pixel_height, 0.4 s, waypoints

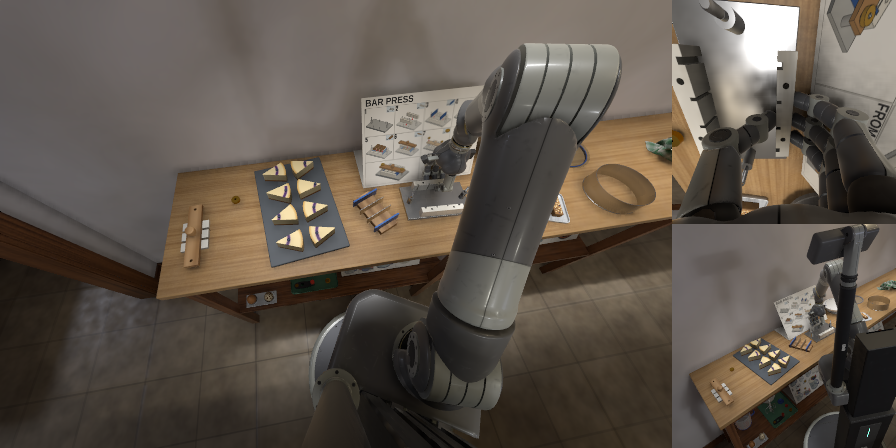R 360 710 552, 0 100 4, -11 -4 99, 15, tips 0 -21 176, 30 18 178, 0 17 178, -30 18 178. Base. Camera 755, 0 88 47, 100 0 0

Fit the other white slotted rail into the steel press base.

R436180046501501501505t500498500i500503500m500503500r500503500 B500500500
